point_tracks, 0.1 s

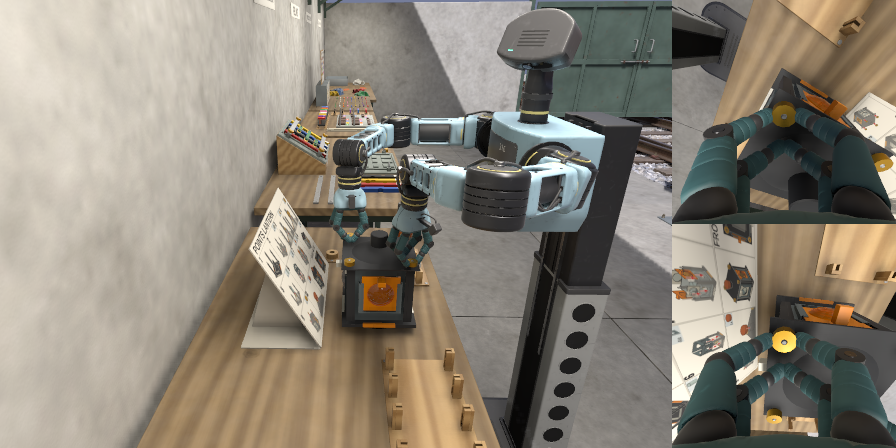R 37 33 1159, 2 95 31, 100 -5 8, 18, tips 18 -16 130, 19 17 130, -19 5 127, -19 -5 127. L 171 78 1051, -3 89 46, -88 19 -43, 17, tips 19 17 129, 19 -17 130, -19 -4 127, -19 5 126. Base. Camera 676, 0 -92 -39
0: (348.7, 191.3, 1.121)
1: (342.0, 236.0, 1.157)
2: (356.1, 235.3, 1.161)
3: (0.018, -0.016, 0.130)
4: (0.019, 0.017, 0.130)
5: (-0.019, 0.005, 0.127)
6: (-0.019, -0.005, 0.127)
10: (411.9, 210.4, 0.995)
11: (400.2, 257.5, 1.043)
12: (412.8, 254.0, 1.058)
13: (0.019, 0.017, 0.129)
14: (0.019, -0.017, 0.130)
15: (-0.019, -0.004, 0.127)
16: (-0.019, 0.005, 0.126)
base: (0.000, 0.000, 0.000)

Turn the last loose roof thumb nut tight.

0: (348.3, 191.1, 1.122)
1: (342.9, 235.0, 1.162)
2: (351.4, 235.9, 1.156)
3: (0.019, 0.009, 0.117)
4: (0.019, -0.021, 0.105)
5: (-0.019, -0.023, 0.107)
6: (-0.019, 0.023, 0.107)
10: (413.4, 210.0, 0.996)
11: (404.9, 255.5, 1.051)
12: (413.8, 254.8, 1.053)
13: (0.019, -0.009, 0.117)
14: (0.019, 0.022, 0.105)
15: (-0.019, 0.021, 0.109)
16: (-0.019, -0.021, 0.109)
